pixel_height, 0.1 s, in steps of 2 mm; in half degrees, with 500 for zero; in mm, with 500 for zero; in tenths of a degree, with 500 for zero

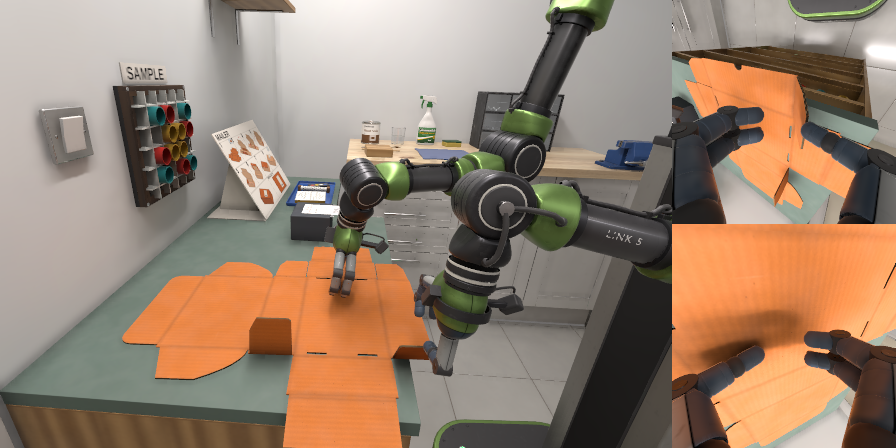R 13 406 615, -17 90 -40, 6 -40 -92, 38, tips 0 -28 128, 12 28 130, -12 28 130. L 147 348 430, -12 85 51, -8 50 -86, 36, tips 0 25 128, 12 -28 130, -12 -28 130. Base. Camera 1240, 1 38 93, 100 -3 0

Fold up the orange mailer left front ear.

R336298411498500499520t500479507i500500500m500500500 L423318452515502500502t500502501i500500500m500500500 B500500500
